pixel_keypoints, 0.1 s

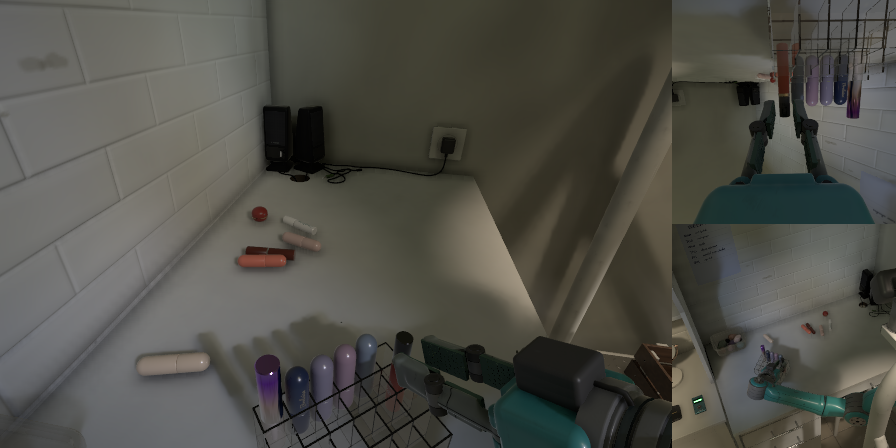R 76 118 299, -54 -1 84, -81 26 -52, 23. Camera 350, 3 -87 -49

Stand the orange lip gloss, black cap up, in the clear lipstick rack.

R817825346631684404596722396
